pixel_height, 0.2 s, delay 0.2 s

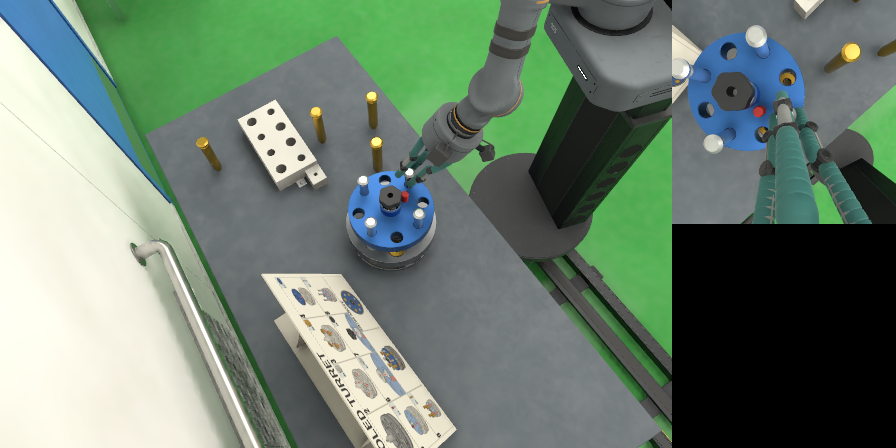R 56 936 549, -47 88 2, -44 -24 87, 23. Base. Camera 1122, -10 90 42, 99 11 0

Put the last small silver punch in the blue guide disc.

R407174185500500500515 B500500500
